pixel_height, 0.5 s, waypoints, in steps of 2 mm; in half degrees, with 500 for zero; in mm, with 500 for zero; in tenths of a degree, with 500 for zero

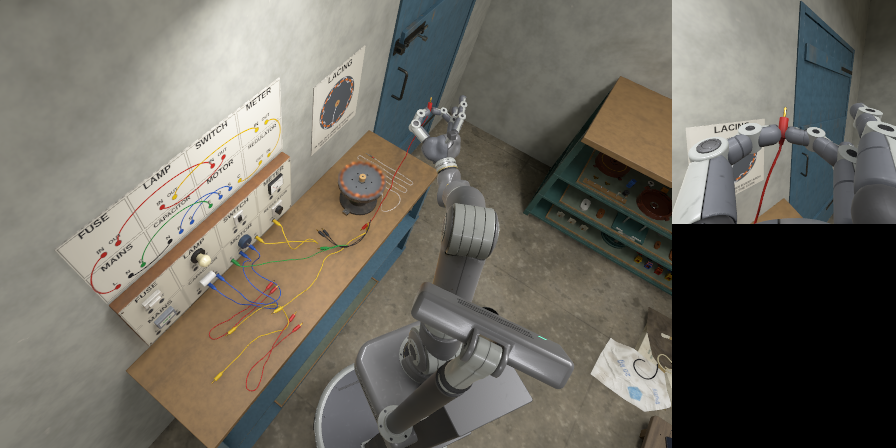R 357 930 1006, -20 -26 95, 98 1 21, 4, tips 0 -16 160, 30 95 177, 0 12 161, -30 94 176. Base. Camera 2381, 6 85 53, 100 -7 0

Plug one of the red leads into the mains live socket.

R416109735505489501496t500510494i500498500m500487493r500498501 B500500500
